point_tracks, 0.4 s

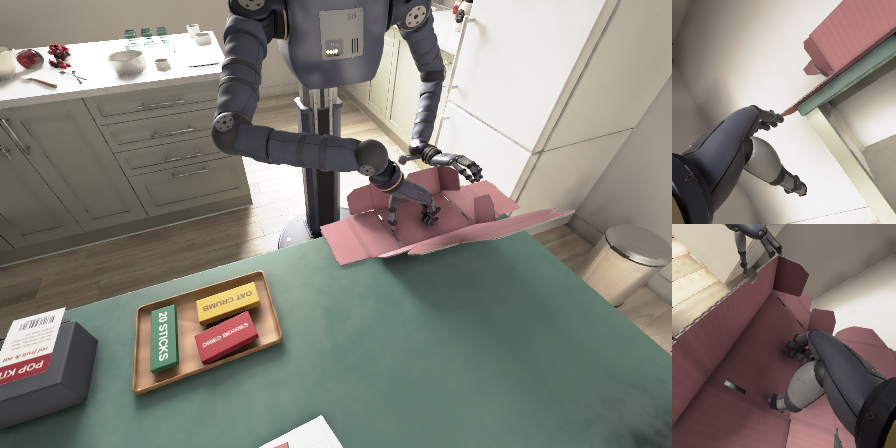R 181 -4 782, 10 84 54, 94 -26 23, 69, tips 13 5 123, 19 90 125, 4 89 125, -12 90 121, -28 91 108. L 395 -119 1003, 42 89 -14, -27 27 92, 96, tips 15 12 123, 21 -106 124, 4 -106 126, -12 -107 122, -28 -104 102. Base. Camera 1419, 0 -72 -70
0: (409.8, 176.6, 0.717)
1: (392.3, 226.0, 0.771)
2: (424.2, 216.6, 0.792)
3: (0.013, 0.005, 0.123)
4: (0.019, 0.090, 0.125)
5: (0.004, 0.089, 0.125)
6: (-0.012, 0.090, 0.121)
7: (-0.028, 0.091, 0.108)
10: (441.8, 152.7, 1.020)
11: (448.6, 192.1, 1.056)
12: (472.0, 178.0, 0.949)
13: (0.015, 0.012, 0.123)
14: (0.021, -0.106, 0.124)
15: (0.004, -0.106, 0.126)
16: (-0.012, -0.107, 0.122)
17: (-0.028, -0.104, 0.102)
base: (0.000, 0.000, 0.000)

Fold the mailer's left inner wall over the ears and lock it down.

0: (408.2, 182.4, 0.727)
1: (390.4, 230.4, 0.782)
2: (421.5, 221.4, 0.803)
3: (0.015, 0.005, 0.124)
4: (0.021, 0.088, 0.126)
5: (0.004, 0.088, 0.125)
6: (-0.013, 0.090, 0.121)
7: (-0.028, 0.092, 0.109)
10: (445.8, 168.2, 1.019)
11: (454.5, 207.4, 1.047)
12: (477.3, 192.5, 0.941)
14: (0.021, -0.106, 0.125)
15: (0.004, -0.106, 0.125)
